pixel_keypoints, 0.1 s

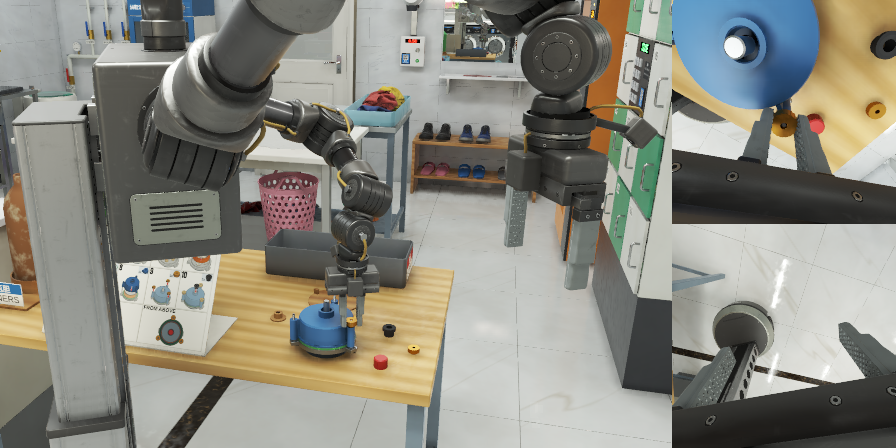R 221 33 698, -1 94 33, 26 32 -91, 110. L 33 210 1427, -1 94 33, 99 -4 14, 23. Base. Camera 765, 1 -94 -33

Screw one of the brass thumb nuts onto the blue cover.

R717380500 L515566500522644493506640507 B500500500
